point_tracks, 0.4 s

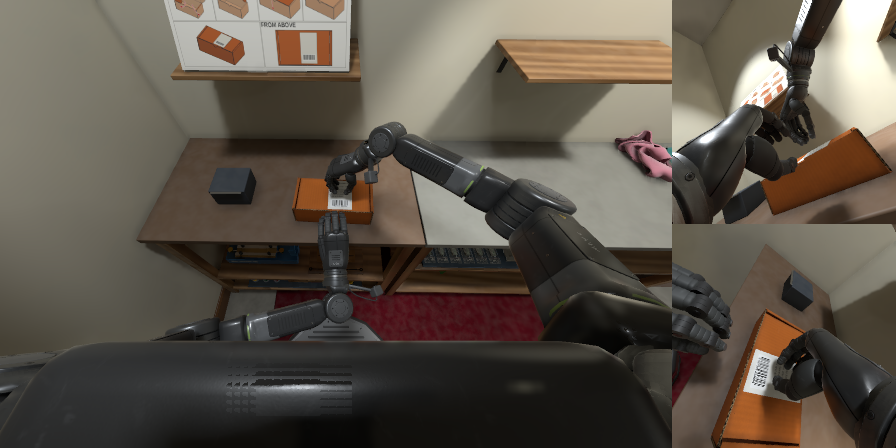R 14 -103 688, 0 52 86, -97 -21 13, 18, tips 15 30 124, 21 64 125, 4 63 125, -12 64 122, -28 66 110. L 8 -2 634, -4 -63 78, 1 78 63, 35, tips 15 -22 124, 21 -72 125, 4 -71 125, -13 -73 122, -28 -74 109. Base. Head 0 58. Camera 1410, 0 -52 -86
0: (340.5, 159.8, 0.585)
1: (345.7, 190.6, 0.685)
2: (333.7, 188.3, 0.690)
3: (0.015, 0.030, 0.124)
4: (0.021, 0.064, 0.125)
5: (0.004, 0.063, 0.125)
6: (-0.012, 0.064, 0.122)
7: (-0.028, 0.066, 0.110)
10: (340.2, 253.5, 0.540)
11: (338.0, 229.7, 0.651)
12: (337.9, 214.5, 0.616)
13: (0.015, -0.022, 0.124)
14: (0.021, -0.072, 0.125)
15: (0.004, -0.071, 0.125)
16: (-0.013, -0.073, 0.122)
17: (-0.028, -0.074, 0.109)
base: (0.000, 0.000, 0.000)
head: (0.000, 1.013)

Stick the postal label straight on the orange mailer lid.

0: (338.5, 164.1, 0.610)
1: (343.9, 193.2, 0.710)
2: (332.2, 190.9, 0.715)
6: (-0.013, 0.064, 0.122)
10: (340.2, 253.5, 0.540)
11: (337.9, 229.7, 0.651)
12: (337.9, 214.5, 0.616)
13: (0.015, -0.021, 0.124)
14: (0.021, -0.071, 0.125)
16: (-0.013, -0.072, 0.122)
